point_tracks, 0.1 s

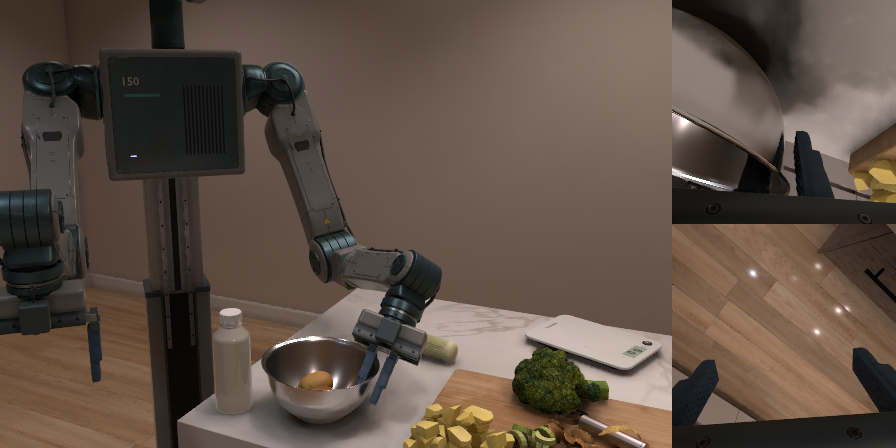R -372 197 835, 0 97 24, 94 -8 32, 110. L 48 264 1019, -40 85 -33, 90 32 -29, 16. Camera 552, 0 -97 -23
0: (34.5, 287.6, 0.806)
1: (-12.1, 384.6, 0.814)
2: (98.4, 369.1, 0.855)
10: (394.7, 322.7, 1.059)
11: (376.8, 396.6, 1.014)
12: (355.4, 387.6, 1.024)

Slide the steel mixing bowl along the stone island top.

0: (34.5, 288.1, 0.806)
1: (-12.0, 385.1, 0.813)
2: (98.6, 369.5, 0.855)
10: (397.9, 333.2, 1.019)
11: (369.4, 406.8, 0.980)
12: (357.5, 400.8, 0.987)
